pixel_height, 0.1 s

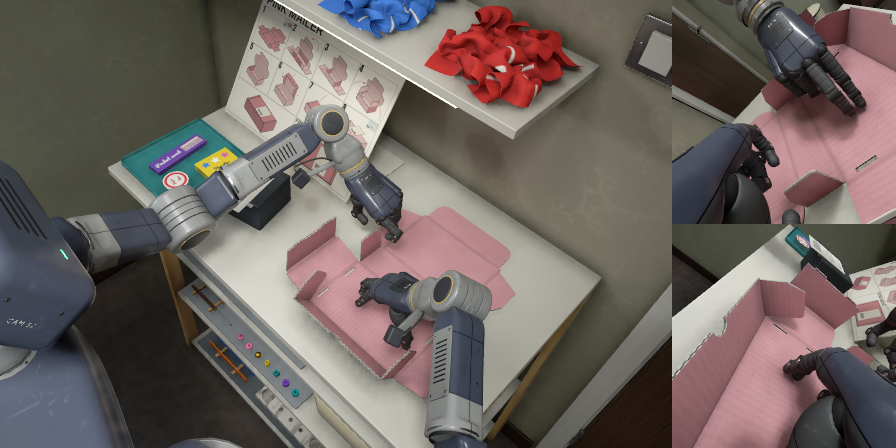R 126 909 555, 0 100 3, -64 -3 77, 96, tips 16 -10 122, 23 106 124, 6 107 125, -10 40 66, -22 39 60. L 116 864 727, 16 99 4, -71 9 70, 29, tips 16 -16 107, 16 -78 108, 6 -43 74, -10 -40 66, -22 -39 60. Base. Camera 925, 3 76 65, 100 -4 0

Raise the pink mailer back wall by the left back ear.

R384326000495501498491t502503501m497491503r500500500l500500500 L376231059500500500501t500500500i500500500m500499499l500500500 B500500500
